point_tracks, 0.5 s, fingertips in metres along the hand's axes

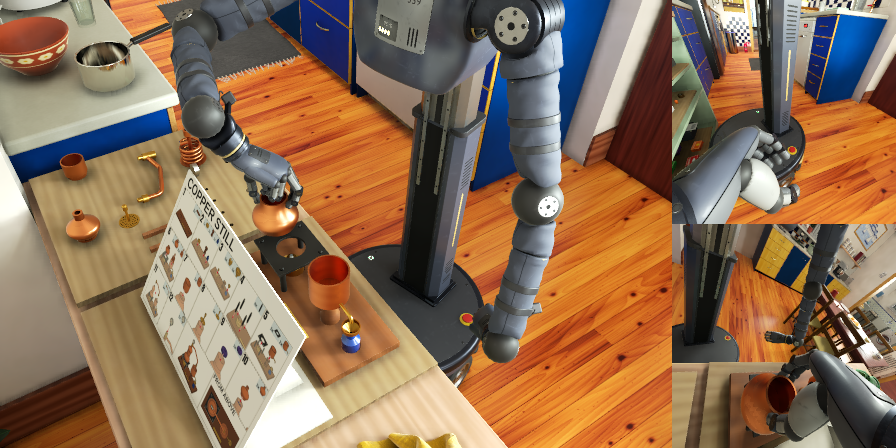R -122 -50 1157, 1 72 70, 100 6 -7, 47, tips 16 15 124, 25 78 126, 6 77 125, -10 43 56, -22 42 51. L 406 247 1429, 55 36 75, 48 60 -64, 37, tips 15 -21 124, 21 -72 126, 4 -73 125, -13 -73 121, -28 -75 109. Base. Camera 1758, 0 -72 -70
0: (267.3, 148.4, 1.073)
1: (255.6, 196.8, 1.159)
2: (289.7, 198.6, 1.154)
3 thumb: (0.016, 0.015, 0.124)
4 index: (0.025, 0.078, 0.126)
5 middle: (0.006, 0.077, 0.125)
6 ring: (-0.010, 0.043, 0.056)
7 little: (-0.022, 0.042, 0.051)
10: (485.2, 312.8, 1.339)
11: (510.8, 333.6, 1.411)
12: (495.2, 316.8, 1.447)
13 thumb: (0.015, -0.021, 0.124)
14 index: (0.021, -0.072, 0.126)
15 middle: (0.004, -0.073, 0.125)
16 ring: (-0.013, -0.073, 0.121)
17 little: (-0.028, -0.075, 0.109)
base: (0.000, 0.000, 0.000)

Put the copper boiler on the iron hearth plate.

0: (282.1, 166.0, 1.054)
1: (272.5, 215.2, 1.138)
2: (299.8, 214.6, 1.139)
3 thumb: (0.018, 0.044, 0.117)
4 index: (0.023, 0.063, 0.123)
5 middle: (0.006, 0.063, 0.121)
6 ring: (-0.010, 0.043, 0.055)
7 little: (-0.021, 0.041, 0.051)
10: (485.3, 312.7, 1.339)
11: (511.0, 333.5, 1.411)
12: (495.3, 316.7, 1.447)
13 thumb: (0.015, -0.020, 0.124)
14 index: (0.021, -0.073, 0.125)
